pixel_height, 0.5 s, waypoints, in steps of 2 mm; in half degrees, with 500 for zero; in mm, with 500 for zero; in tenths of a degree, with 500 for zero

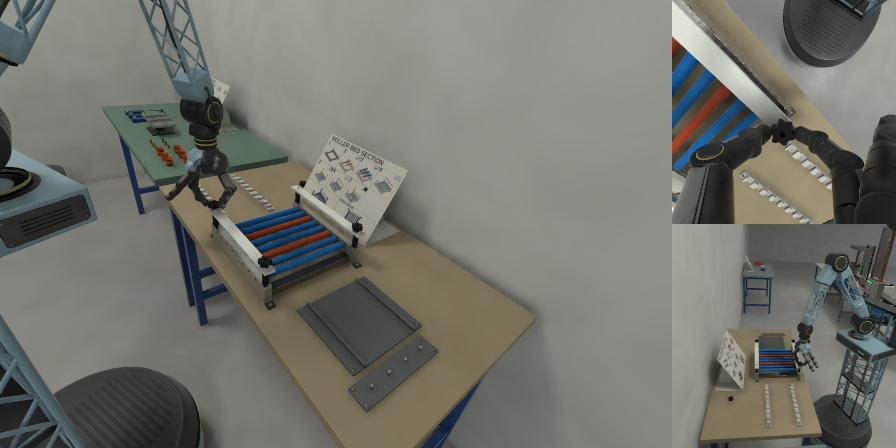R -334 518 892, 0 100 0, -99 0 11, 29, tips 0 -29 176, 30 122 159, 0 23 178, -30 124 157. Base. Camera 1519, 6 53 84, 99 -10 0

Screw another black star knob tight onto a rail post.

R212200501500511500482t500525491i500487510m500465483r500485512 B500500500
